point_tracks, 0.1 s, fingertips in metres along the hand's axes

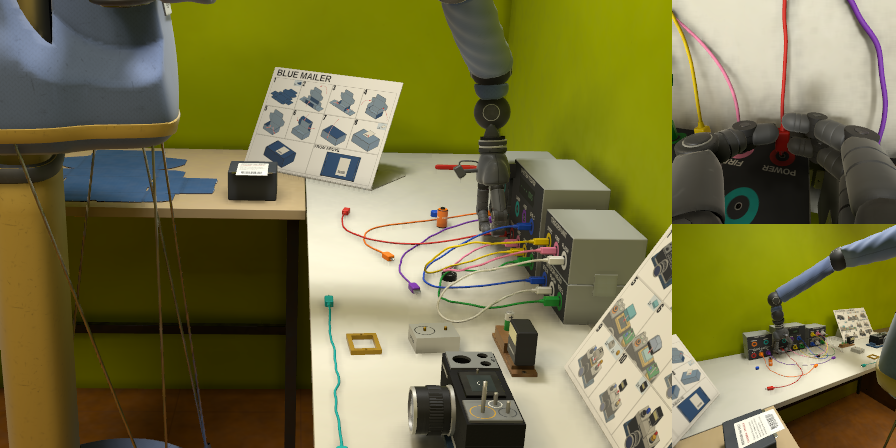R 342 23 1940, 4 99 14, -2 -14 99, 6, tips 0 -18 159, 15 7 160, -15 15 161. Base. Camera 640, 3 -95 -31
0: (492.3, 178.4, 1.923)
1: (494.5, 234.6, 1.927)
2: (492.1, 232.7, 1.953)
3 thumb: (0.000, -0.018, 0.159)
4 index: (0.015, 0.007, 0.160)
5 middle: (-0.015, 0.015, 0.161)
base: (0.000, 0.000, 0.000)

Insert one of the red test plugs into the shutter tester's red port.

0: (494.4, 178.9, 1.923)
1: (496.3, 234.9, 1.931)
2: (494.5, 233.4, 1.950)
3 thumb: (0.000, -0.005, 0.152)
4 index: (0.015, -0.002, 0.155)
5 middle: (-0.015, 0.005, 0.155)
